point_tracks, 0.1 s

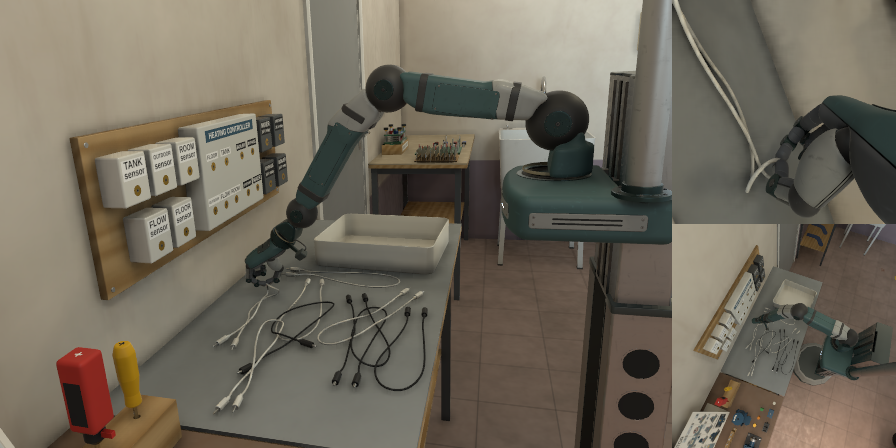R -186 159 1385, 4 82 57, -100 7 -4, 0, tips 17 35 107, 20 48 107, 7 44 65. Base. Camera 566, -5 -96 -28
0: (257.7, 247.5, 1.317)
1: (267.0, 284.2, 1.385)
2: (259.3, 284.8, 1.385)
3: (0.017, 0.035, 0.107)
4: (0.020, 0.048, 0.107)
5: (0.007, 0.044, 0.065)
base: (0.000, 0.000, 0.000)

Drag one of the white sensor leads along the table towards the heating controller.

0: (257.6, 247.6, 1.317)
1: (274.9, 283.6, 1.386)
2: (251.3, 285.4, 1.384)
3: (0.016, 0.000, 0.125)
4: (0.015, 0.093, 0.126)
5: (0.006, 0.045, 0.071)
